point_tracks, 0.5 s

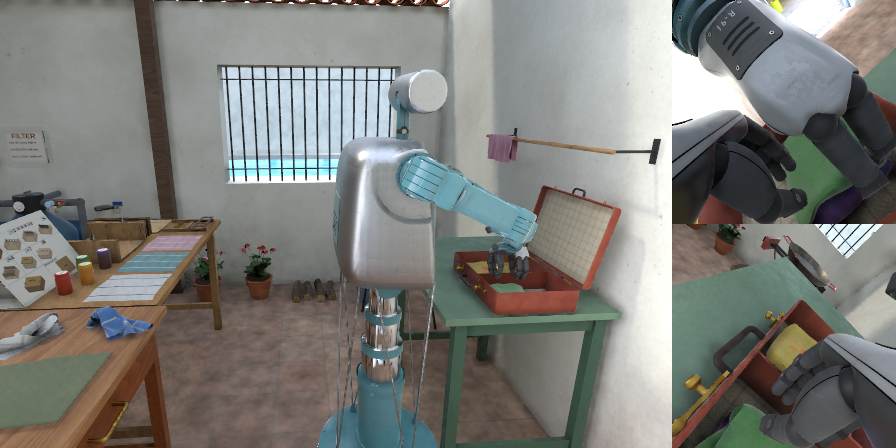R 596 186 1480, 0 96 27, -8 -27 96, 23, tips 15 28 124, 21 66 125, 4 65 126. L 670 188 1478, 0 96 28, -9 -27 96, 21, tips 15 -29 124, 21 -65 125, 4 -65 125. Base. Camera 682, 0 -96 -27
0: (498.0, 242.4, 1.447)
1: (497.2, 275.1, 1.459)
2: (491.8, 270.6, 1.500)
3: (0.015, 0.028, 0.124)
4: (0.021, 0.066, 0.125)
5: (0.004, 0.065, 0.126)
10: (518.5, 242.8, 1.445)
11: (511.5, 271.1, 1.497)
12: (517.2, 275.4, 1.458)
13: (0.015, -0.029, 0.124)
14: (0.021, -0.065, 0.125)
15: (0.004, -0.065, 0.125)
base: (0.000, 0.000, 0.000)

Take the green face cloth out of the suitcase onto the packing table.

0: (499.3, 231.7, 1.435)
1: (498.4, 264.7, 1.448)
2: (493.0, 260.5, 1.488)
5: (0.004, 0.066, 0.126)
10: (519.9, 231.9, 1.434)
11: (512.8, 260.8, 1.486)
12: (518.7, 265.0, 1.446)
13: (0.015, -0.028, 0.124)
